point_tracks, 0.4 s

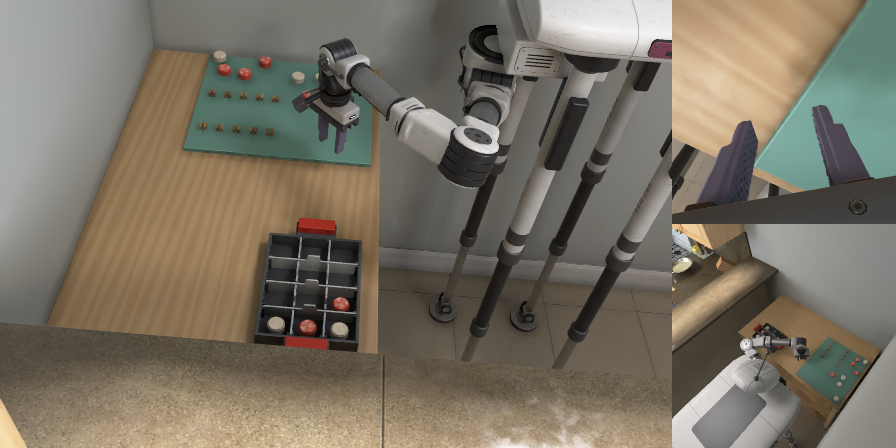R -11 -185 1602, -7 67 74, -67 -58 46, 42. Base. Camera 1140, 8 -67 -74
0: (333.8, 97.7, 1.514)
1: (339.6, 147.8, 1.588)
2: (321.1, 133.3, 1.617)
base: (0.000, 0.000, 0.000)

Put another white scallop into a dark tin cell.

0: (330.5, 69.4, 1.584)
1: (336.1, 118.6, 1.658)
2: (318.5, 105.0, 1.687)
